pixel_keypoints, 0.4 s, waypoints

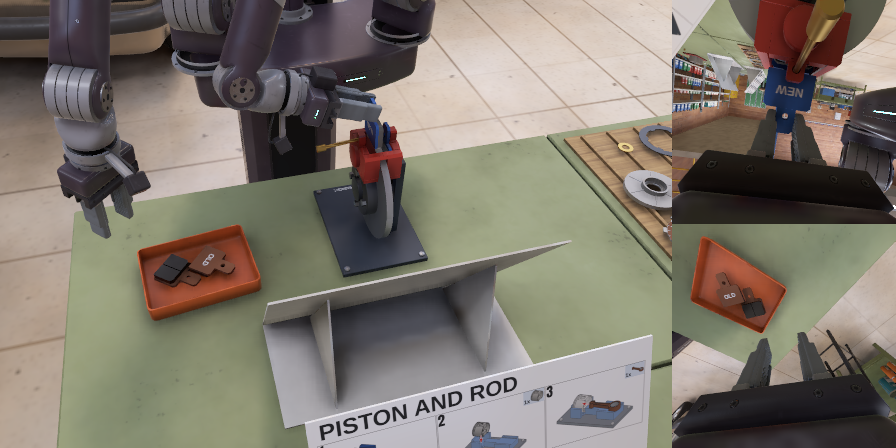R -336 -9 833, -11 67 73, -46 62 -64, 38. L 55 -193 918, 90 6 42, -26 -70 66, 24. Base. Camera 1619, 2 -70 -72

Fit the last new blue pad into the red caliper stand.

R263400501 L466307500531319492535329509 B500500500
